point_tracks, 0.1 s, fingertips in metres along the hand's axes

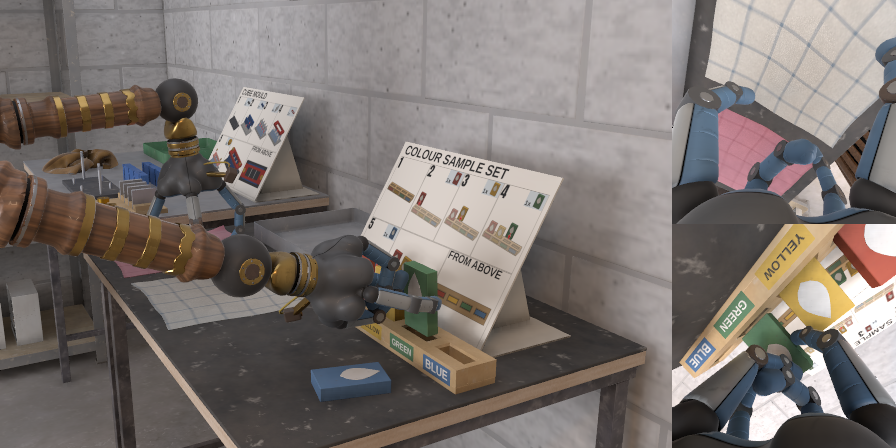R 111 102 1117, 83 17 52, 25 -96 -9, 0, tips 0 21 147, 27 -1 182, 0 -23 107, -47 -2 181. L -270 37 1477, 10 95 30, 22 28 -94, 94, tips 0 139 161, 67 0 179, 0 26 113, -67 0 179. Base. Camera 487, -1 -97 -26
0: (342.7, 280.7, 1.054)
1: (407.3, 297.2, 1.118)
2: (410.8, 284.5, 1.116)
3 thumb: (0.000, 0.021, 0.147)
4 index: (0.027, -0.001, 0.182)
5 middle: (0.000, -0.023, 0.107)
6 ring: (-0.047, -0.002, 0.181)
10: (188.9, 183.2, 1.441)
11: (200.1, 250.4, 1.424)
12: (197.5, 233.2, 1.531)
13 thumb: (0.000, 0.139, 0.161)
14 index: (0.067, 0.000, 0.179)
15 middle: (0.000, 0.026, 0.113)
16 ring: (-0.067, 0.000, 0.179)
base: (0.000, 0.000, 0.000)

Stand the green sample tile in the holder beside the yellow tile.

0: (342.0, 288.2, 1.057)
1: (406.8, 303.6, 1.121)
2: (410.2, 290.9, 1.119)
3 thumb: (0.000, 0.031, 0.134)
4 index: (0.016, 0.001, 0.177)
5 middle: (0.000, -0.025, 0.111)
6 ring: (-0.038, 0.000, 0.179)
10: (188.9, 183.2, 1.441)
11: (200.1, 250.4, 1.424)
12: (197.4, 233.2, 1.531)
13 thumb: (0.000, 0.138, 0.161)
15 middle: (0.000, 0.026, 0.114)
